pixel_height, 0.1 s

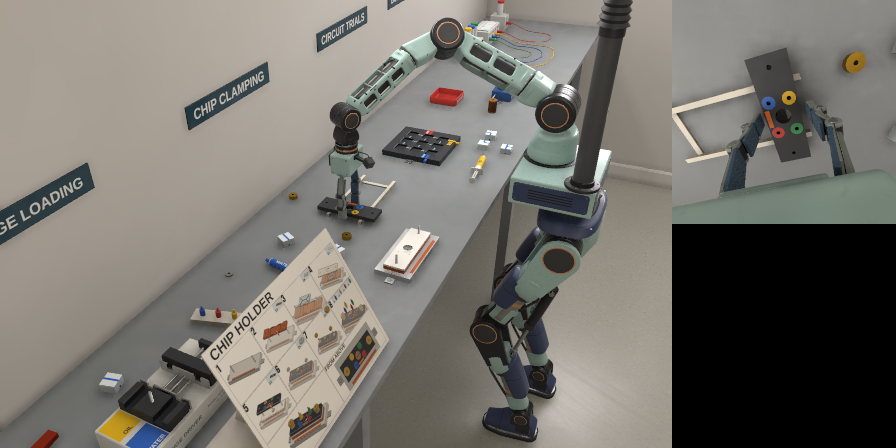R 0 978 1599, 1 100 0, -45 0 -89, 74. Base. Camera 1011, -2 55 84, 100 4 0

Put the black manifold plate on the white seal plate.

R348204033500500500474 B500500500
